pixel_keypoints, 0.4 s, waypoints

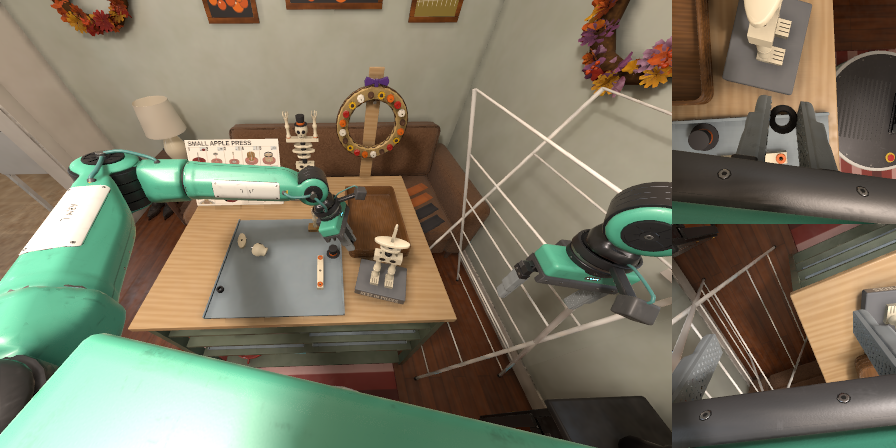R 380 136 422, 0 68 73, -98 -14 13, 110. L 41 52 631, 46 67 59, -19 72 -67, 22. Base. Head 11 47. Camera 747, 0 -68 -73

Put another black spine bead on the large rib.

R752552500737615500662597500 L537432383554493402554480393 B500500500 E500500
